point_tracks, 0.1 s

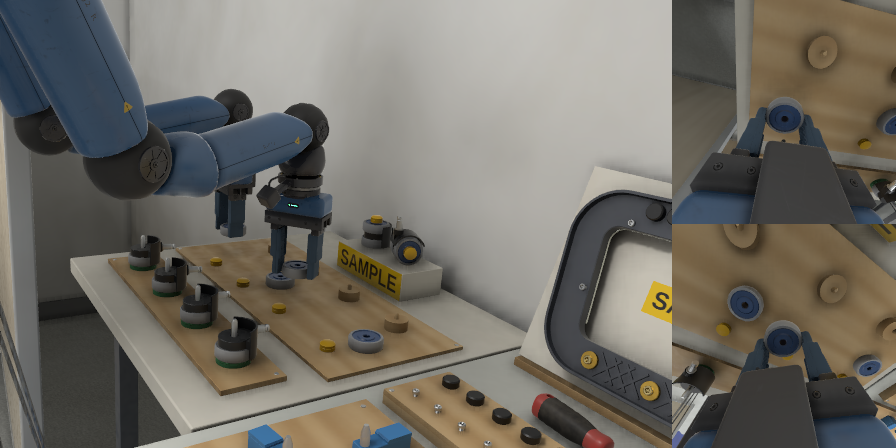R -65 69 1088, -7 96 27, 95 15 -28, 48. L -205 5 1305, -7 96 27, 53 26 -81, 48. Base. Camera 417, 7 -96 -27
0: (298.8, 193.3, 1.056)
1: (274.8, 262.6, 1.098)
2: (314.5, 269.8, 1.078)
10: (229.8, 164.2, 1.273)
11: (235.5, 230.5, 1.277)
12: (221.1, 221.1, 1.332)
base: (0.000, 0.000, 0.000)

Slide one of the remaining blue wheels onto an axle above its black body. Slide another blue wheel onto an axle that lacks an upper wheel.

0: (283.4, 179.2, 1.030)
1: (263.3, 250.9, 1.073)
2: (296.0, 258.1, 1.050)
10: (215.9, 149.4, 1.245)
11: (220.5, 216.6, 1.253)
12: (208.4, 208.8, 1.300)
